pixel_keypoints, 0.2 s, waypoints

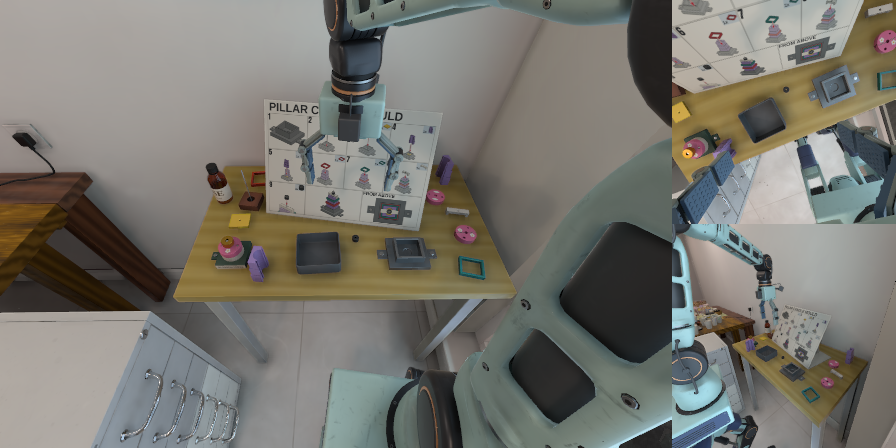R 25 -79 535, 0 64 77, 99 10 -8, 138. Base. Camera 622, 0 -64 -77

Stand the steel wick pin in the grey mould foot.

R514357503473433502552444502 B517522501
